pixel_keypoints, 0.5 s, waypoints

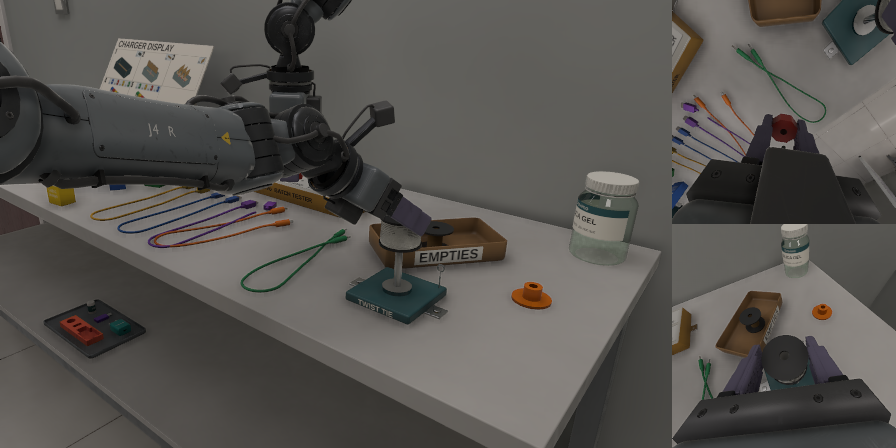R 91 -12 737, 66 38 64, 56 31 -77, 59. L -70 -85 846, -2 93 37, -6 37 -93, 33. Base. Camera 1337, 2 -93 -37

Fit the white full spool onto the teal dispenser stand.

R507495532547531525581558533 L454302500454421518456415483 B500500500
